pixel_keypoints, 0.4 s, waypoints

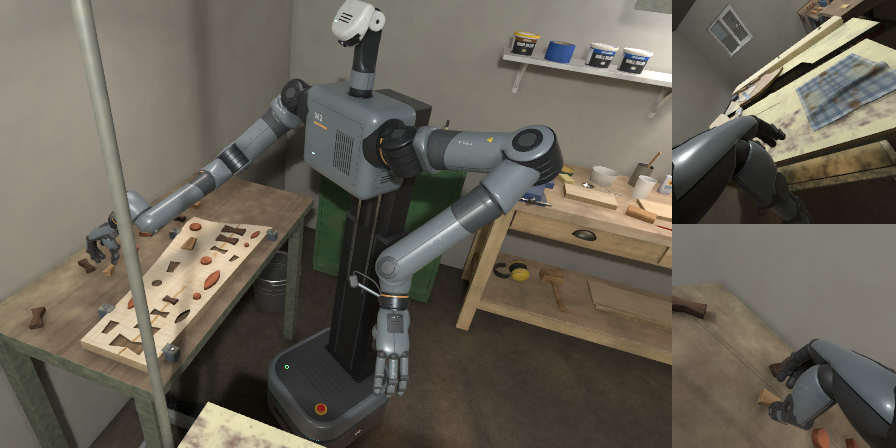R -679 102 1243, -10 84 54, -97 -19 12, 30, tips 17 24 124, 26 70 125, 6 70 125, -13 40 67. L 95 309 910, -11 84 54, -4 -54 84, 96, tips 17 13 122, 29 -106 123, 6 -107 125, -18 -107 121. Base. Camera 1725, 11 -83 -54

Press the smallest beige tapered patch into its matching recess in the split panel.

R264504505278556505266552504t500500500i500500499m500500500r500500500 L552653500 B500500500
